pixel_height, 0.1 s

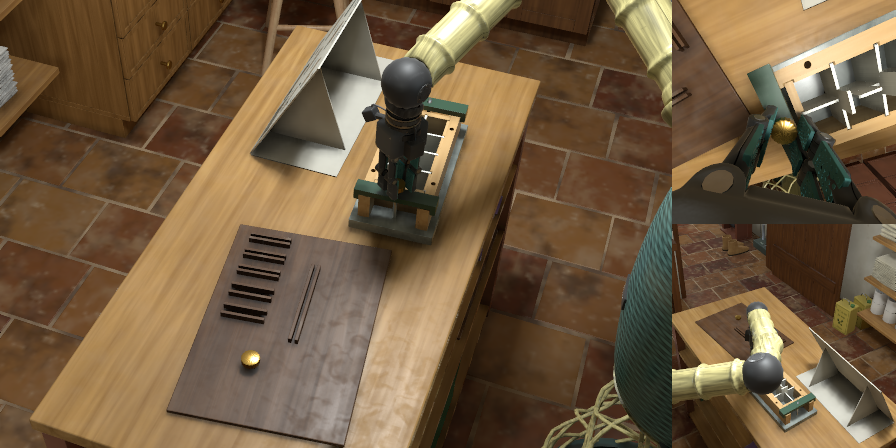R 140 1295 1376, -1 100 0, 83 0 55, 29. Camera 1415, 1 72 70, 100 -2 0

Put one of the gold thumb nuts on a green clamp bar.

R396180121499549501491
